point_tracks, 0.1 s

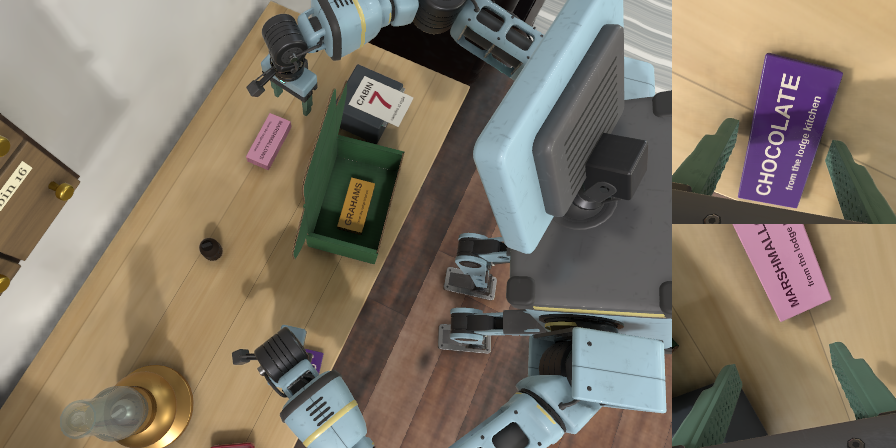R -98 -279 1133, -1 30 95, -81 -56 16, 71. L -91 281 1046, 0 29 96, 21 -93 29, 70. Base. Camera 1104, 0 -29 -96
0: (287.5, 67.8, 1.019)
1: (307.8, 109.9, 1.126)
2: (275.8, 88.9, 1.141)
10: (285.7, 355.6, 0.931)
11: (296.2, 336.3, 1.059)
12: (285.9, 380.0, 1.033)
base: (0.000, 0.000, 0.000)

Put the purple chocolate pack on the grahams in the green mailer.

0: (287.5, 67.8, 1.019)
1: (307.7, 109.9, 1.126)
2: (275.8, 88.9, 1.141)
10: (285.8, 355.7, 0.934)
11: (296.0, 337.9, 1.061)
12: (286.3, 378.5, 1.037)
